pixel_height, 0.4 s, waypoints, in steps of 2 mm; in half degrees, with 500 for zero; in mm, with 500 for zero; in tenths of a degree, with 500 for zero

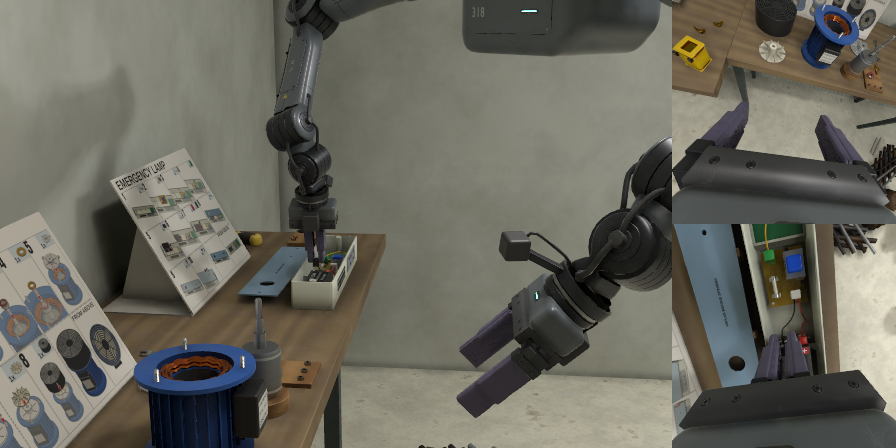R -49 488 1768, 4 97 24, 99 -1 -13, 11. L 140 371 858, -70 69 19, 16 -10 98, 94. Base. Camera 1383, 0 23 97, 100 2 0

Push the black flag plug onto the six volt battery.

R316253448510502499489 L474374506 B500500500
